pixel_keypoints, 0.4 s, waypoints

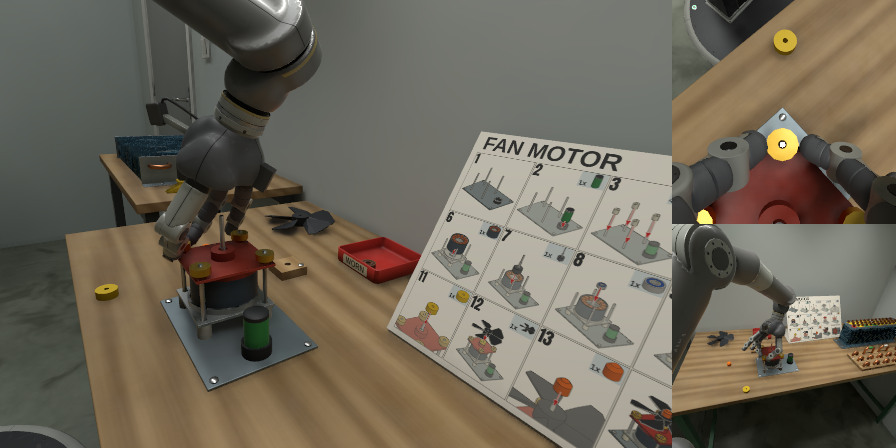R -204 19 521, -50 77 39, 16 -35 92, 24, tips 0 -25 175, 30 100 175, 0 22 178, -30 95 176. Camera 1111, 5 -94 -33

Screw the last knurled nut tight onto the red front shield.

R387406527345527507354511500t500502499i500500500m500500500r500500500
